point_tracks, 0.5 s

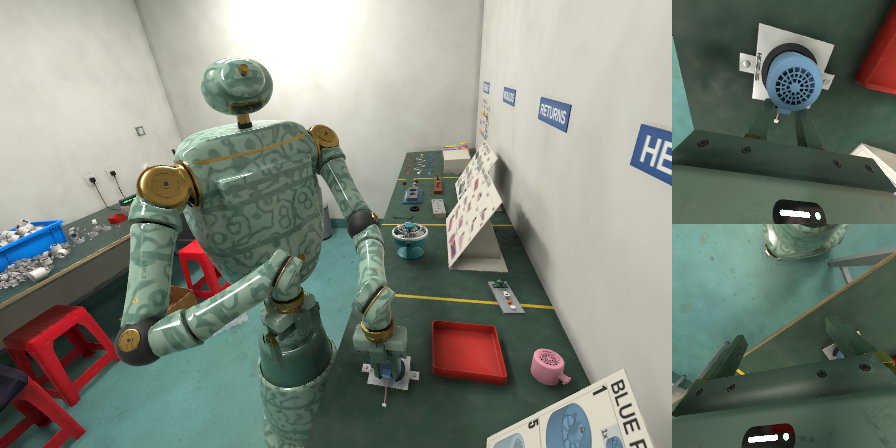R -86 284 712, 12 90 42, 64 -40 66, 110. L 116 341 703, 19 89 40, 94 -5 -34, 32. Base. Camera 669, -13 -90 -42
0: (289.1, 304.0, 0.661)
1: (277.4, 363.4, 0.669)
2: (317.3, 326.8, 0.754)
10: (378.0, 331.4, 0.654)
11: (396.2, 371.4, 0.694)
12: (374.0, 368.9, 0.711)
base: (0.000, 0.000, 0.000)

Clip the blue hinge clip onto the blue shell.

0: (289.2, 303.9, 0.661)
1: (277.5, 363.3, 0.669)
2: (317.4, 326.7, 0.755)
10: (377.4, 322.1, 0.643)
11: (395.9, 363.3, 0.683)
12: (373.4, 360.9, 0.700)
